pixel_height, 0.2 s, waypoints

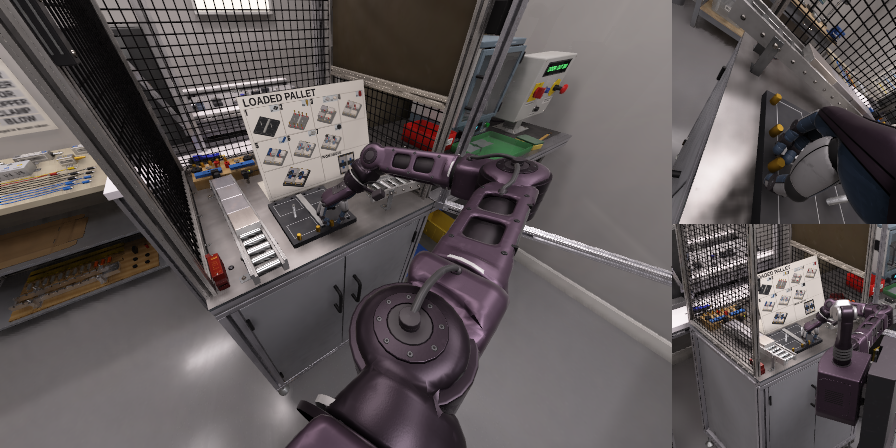R -10 418 459, -6 100 -1, -99 -6 -12, 19, tips 12 23 105, 20 55 104, 5 53 104, -9 34 54, -18 34 48. Base. Head -60 43. Camera 450, 0 68 73, 100 0 0

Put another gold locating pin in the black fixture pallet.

R331219034500500500506t500500500i500506501m501507502r500500501l500500500 B500500500
